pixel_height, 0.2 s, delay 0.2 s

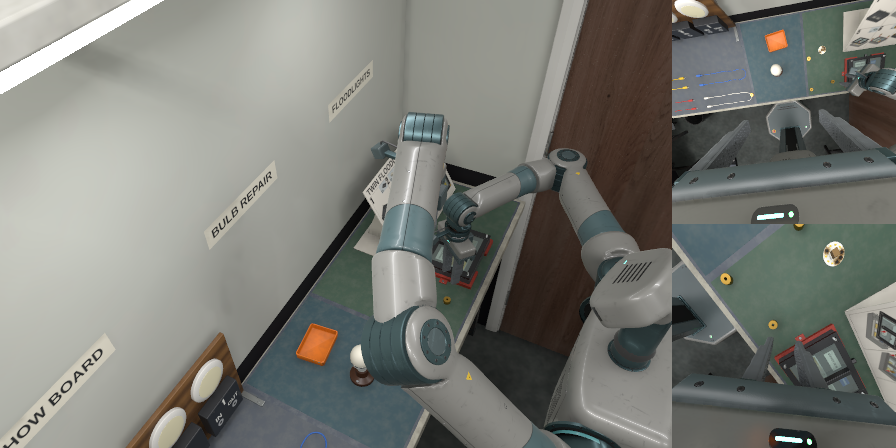R 264 1238 1020, 0 100 1, -34 -1 94, 40. L 111 781 716, 0 100 0, 49 0 87, 128. Base. Camera 1329, -4 71 71, 100 6 0

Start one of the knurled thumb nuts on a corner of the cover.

R447291047499478500500 L416244548500500500500 B500500500
